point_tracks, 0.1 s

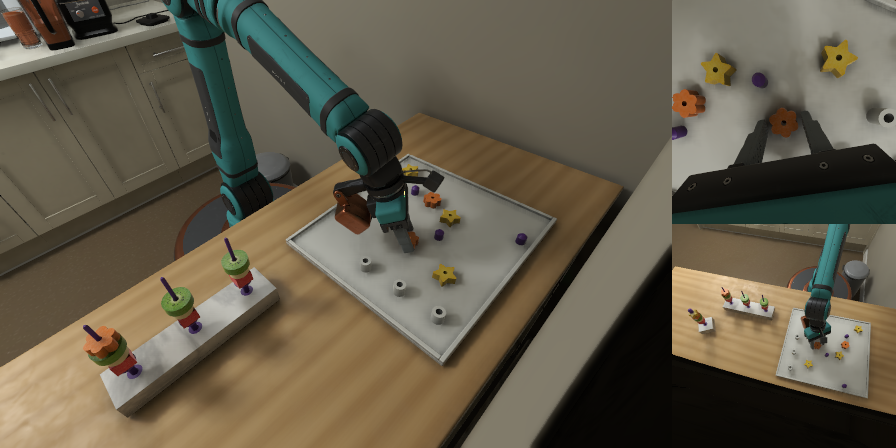R 142 24 699, 40 69 60, -14 70 -71, 47. Camera 540, -6 -72 -70
0: (387.8, 190.2, 0.627)
1: (406.2, 223.5, 0.723)
2: (406.4, 247.7, 0.675)

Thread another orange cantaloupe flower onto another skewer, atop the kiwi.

0: (387.8, 191.1, 0.628)
1: (406.1, 224.2, 0.724)
2: (406.3, 248.5, 0.677)
